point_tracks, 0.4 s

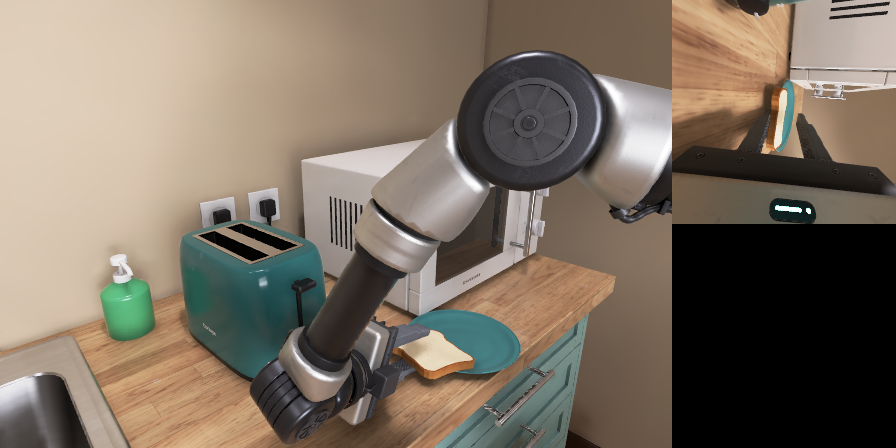R 123 194 680, 62 3 78, 25 -96 -16, 48. Camera 443, -3 -95 -32
0: (370.8, 363.9, 0.586)
1: (407.7, 366.2, 0.685)
2: (419.6, 326.8, 0.674)

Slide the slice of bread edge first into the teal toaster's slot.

0: (371.7, 364.0, 0.587)
1: (411.9, 355.1, 0.683)
2: (416.9, 338.3, 0.678)
